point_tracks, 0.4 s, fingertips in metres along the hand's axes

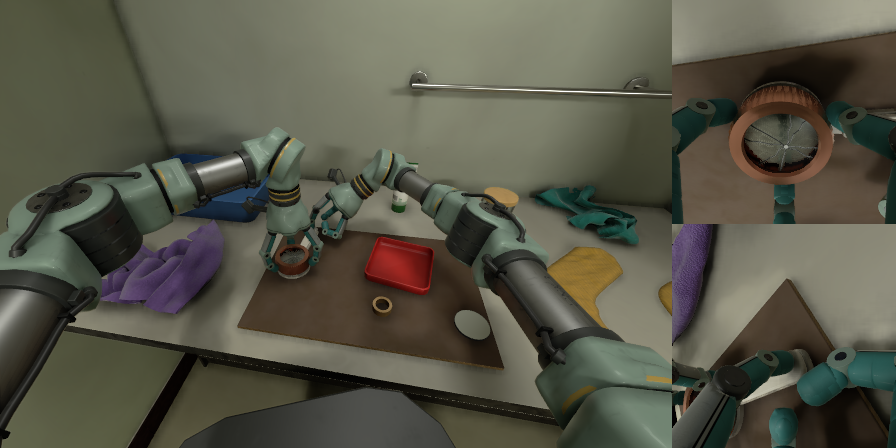R -59 3 719, -75 57 34, 65 57 50, 9, tips 0 0 147, 16 10 109, -16 9 109. L -98 72 615, 0 80 60, -21 -58 78, 75, tips 0 43 147, 41 -24 147, -40 -23 147. Base. Camera 1298, 0 -80 -60
0: (347.3, 197.0, 0.679)
1: (308.7, 221.1, 0.712)
2: (316.3, 227.4, 0.726)
3 thumb: (0.000, 0.000, 0.147)
4 index: (0.016, 0.010, 0.109)
5 middle: (-0.016, 0.009, 0.109)
10: (286.1, 210.6, 0.543)
11: (290.0, 241.3, 0.652)
12: (293.7, 269.8, 0.577)
13 thumb: (0.000, 0.043, 0.147)
14 index: (0.041, -0.024, 0.147)
15 middle: (-0.040, -0.023, 0.147)
base: (0.000, 0.000, 0.000)

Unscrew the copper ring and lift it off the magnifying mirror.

0: (347.1, 200.6, 0.685)
1: (308.3, 224.1, 0.717)
2: (318.0, 231.7, 0.735)
3 thumb: (0.000, 0.012, 0.141)
10: (286.5, 210.5, 0.545)
11: (290.6, 243.9, 0.645)
12: (293.6, 266.1, 0.587)
13 thumb: (0.000, 0.006, 0.132)
14 index: (-0.006, 0.003, 0.124)
15 middle: (0.006, 0.004, 0.123)
